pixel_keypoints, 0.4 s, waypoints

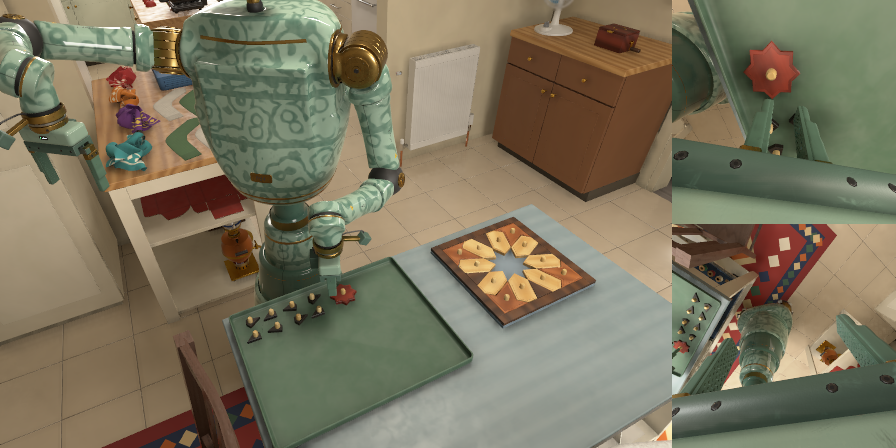R -515 -87 885, 4 78 63, -96 -13 23, 110. L -10 151 1084, 5 77 64, 3 64 -77, 24. Base. Camera 1670, -5 -77 -63

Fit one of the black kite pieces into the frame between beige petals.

R215351500270439501217428501 L470540518474603517475583516 B500500500
